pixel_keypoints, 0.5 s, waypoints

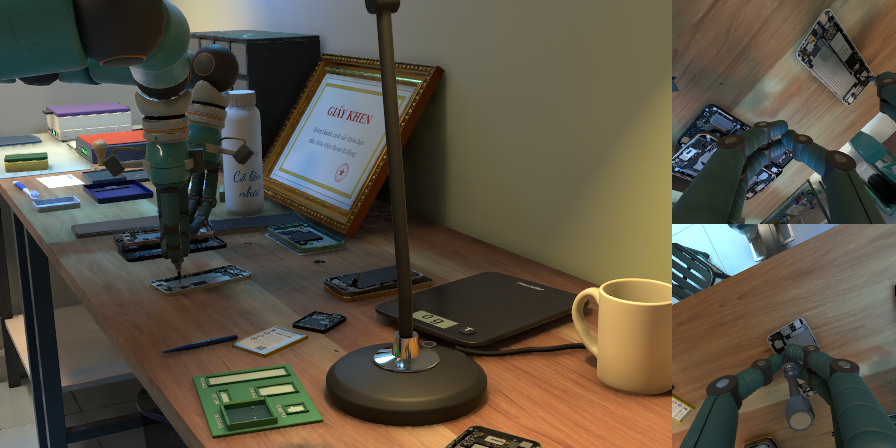R -215 33 1240, 3 97 25, -13 -24 96, 4, tips 0 -9 145, 12 9 146, -12 13 145. L -223 -1 1384, -18 98 1, -34 -5 -94, 0, tips 0 6 145, 12 -4 146, -12 -3 146. Base. Camera 391, -2 -97 -25

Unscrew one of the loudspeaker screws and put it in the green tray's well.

R333408501339542502340536499t500514493i500496498m500482492 L365380500t500498499i500502499m500502500 B500500500
